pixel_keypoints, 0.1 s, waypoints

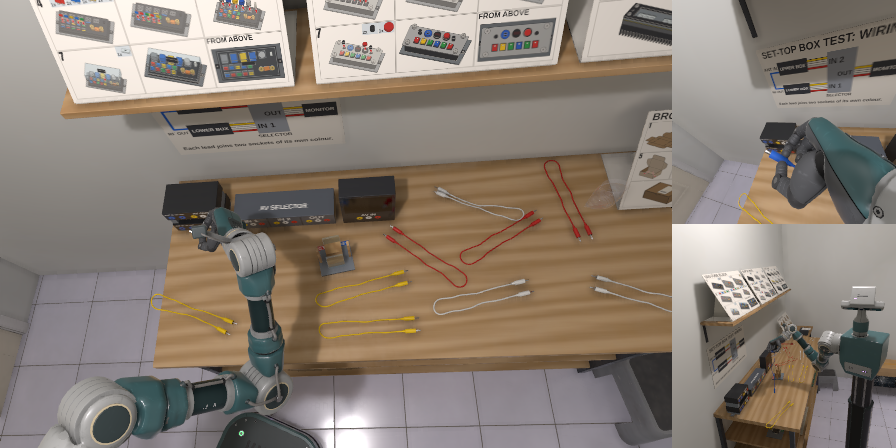R -300 26 1029, -69 34 64, 3 -87 49, 1, tips 19 34 106, 19 55 108, 7 45 63, -10 43 56, -22 42 51. Base. Camera 1276, -10 -41 -91

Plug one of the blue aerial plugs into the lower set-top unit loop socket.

R419503502389531507390523504t501506497i501493496m500500501r500500500l501500501 B500500500
